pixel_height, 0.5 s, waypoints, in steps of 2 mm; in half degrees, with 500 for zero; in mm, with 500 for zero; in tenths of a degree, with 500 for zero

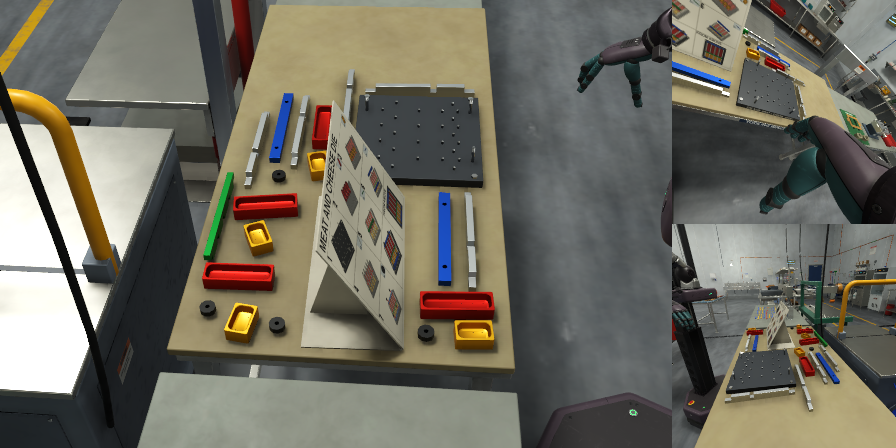R 536 976 1371, 0 100 0, -85 0 53, 96, tips 15 -12 123, 21 106 124, 4 106 125, -13 107 122, -28 104 102. Base. Camera 2058, -2 70 72, 100 3 0

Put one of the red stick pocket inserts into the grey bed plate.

R609093541 B631413609
